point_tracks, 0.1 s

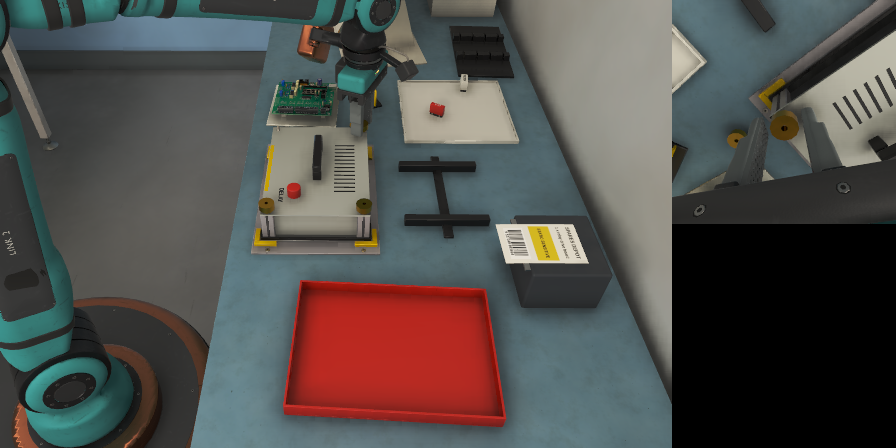R 46 -181 1027, 0 71 70, -41 64 -65, 32. Camera 671, 0 -71 -70
0: (362.7, 60.5, 0.942)
1: (366.2, 114.0, 1.044)
2: (354.9, 129.5, 1.010)

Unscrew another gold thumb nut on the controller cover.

0: (362.9, 60.5, 0.943)
1: (372.9, 117.4, 1.037)
2: (348.2, 126.0, 1.018)
